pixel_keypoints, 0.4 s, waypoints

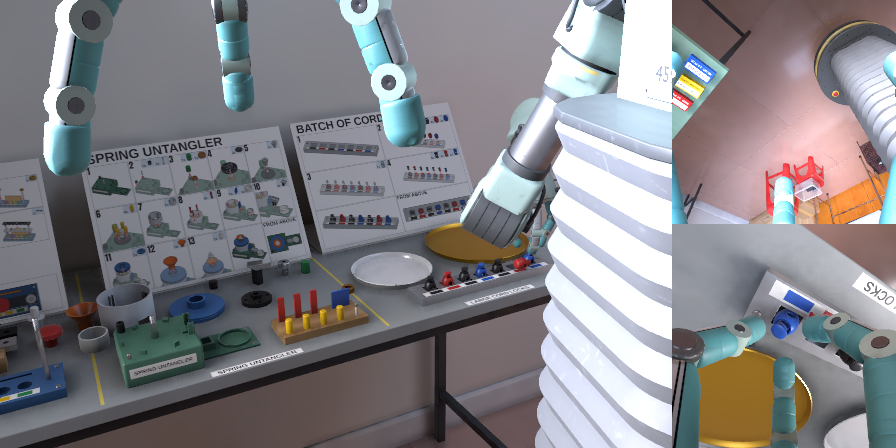R 381 36 1282, 5 94 34, -91 18 -37, 32, tips 0 -24 146, 21 12 146, -21 12 147. L -47 -54 317, 5 94 34, -15 -33 93, 142, tips 0 82 147, 71 -41 147, -71 -41 147. Base. Camera 553, -5 -94 -34

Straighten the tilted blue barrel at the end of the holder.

R694456506702538507679547505t500500500i500500500m500500500 L375066501 B500500500
